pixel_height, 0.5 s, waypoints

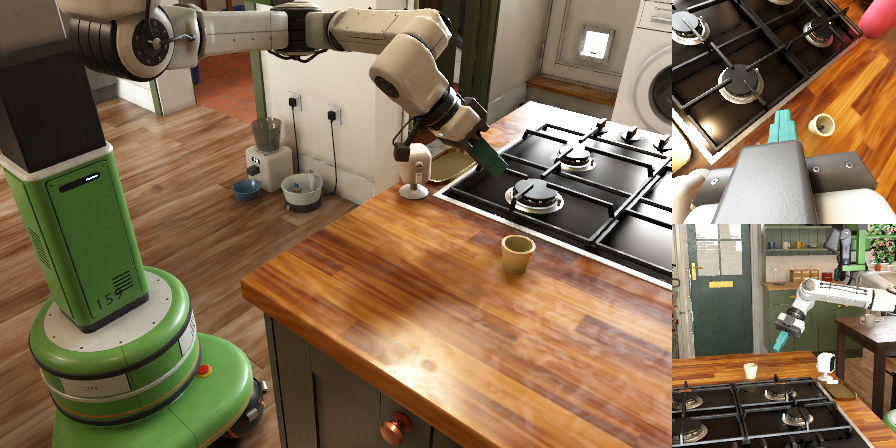R 245 449 832, 70 71 -8, 21 -32 -92, 0. Camera 572, -2 55 83, 100 3 0

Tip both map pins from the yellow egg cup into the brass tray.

R476200105529536474540
